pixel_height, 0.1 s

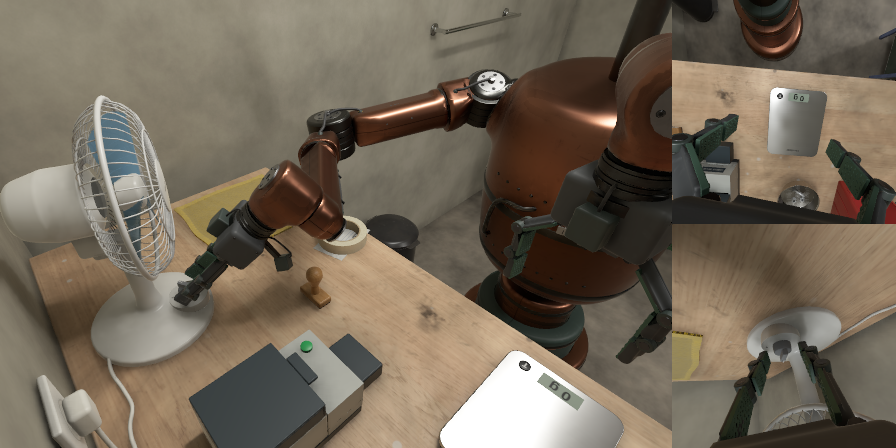R -262 497 487, -71 71 -1, 2 0 -100, 52. L 276 371 312, 0 100 0, 52 0 -85, 138. Camera 565, 0 60 80, 100 1 0

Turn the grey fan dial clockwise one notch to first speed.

R209264103500500500500 L562309194
